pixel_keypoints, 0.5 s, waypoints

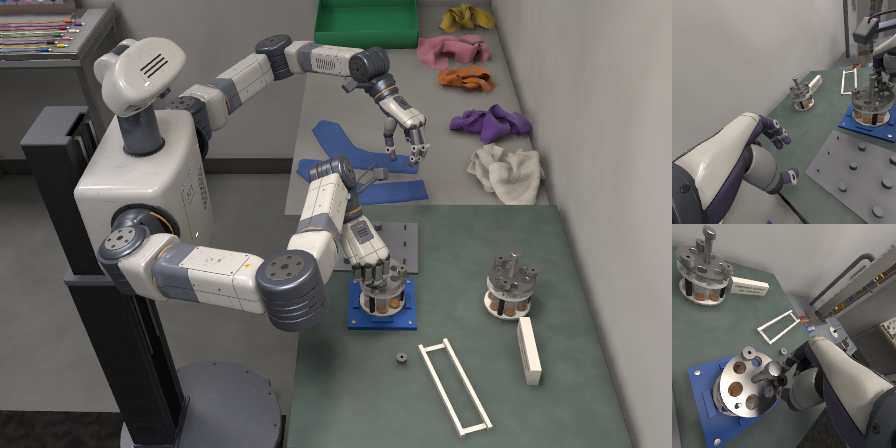R 72 109 1346, 4 76 65, 56 52 -65, 5, tips 11 32 124, 18 61 126, 7 44 72, -10 41 63, -21 40 57. L 152 -149 1534, 2 92 39, -79 -22 58, 38, tips 15 -21 124, 24 -73 126, 6 -73 125, -10 -40 66, -21 -39 59. Camera 1069, -4 -76 -65

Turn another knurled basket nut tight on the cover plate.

R535512500530573502540587498t505494500i496504500m500500500r500500500l500500500 L567321500554397501578403499t500501500i500499500m500499500r500500499l500500500
